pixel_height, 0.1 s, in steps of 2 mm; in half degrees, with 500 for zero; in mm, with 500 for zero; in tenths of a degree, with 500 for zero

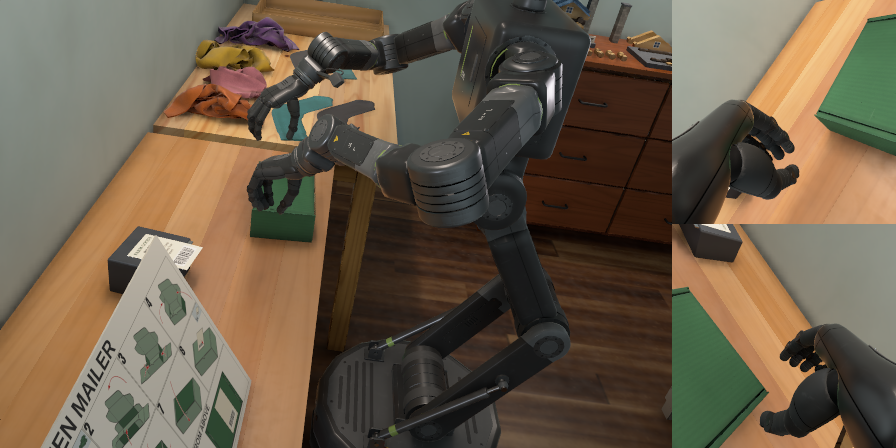R -60 626 1354, -7 100 -3, -90 -7 -42, 64, tips 14 7 124, 21 86 125, 4 87 125, -13 87 122, -28 88 110. L -33 641 1065, -7 100 4, 85 8 -53, 13, tips 15 -33 124, 21 -61 125, 4 -61 125, -12 -61 122, -27 -64 109. Base. Camera 1580, 7 53 84, 99 -13 0

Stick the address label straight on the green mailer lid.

R271134476500500500501t500500500i501500500m500500500r500500500l500501500 L272204469500500500501t501500500i501500501m500500500r500500500l500500500 B500500500
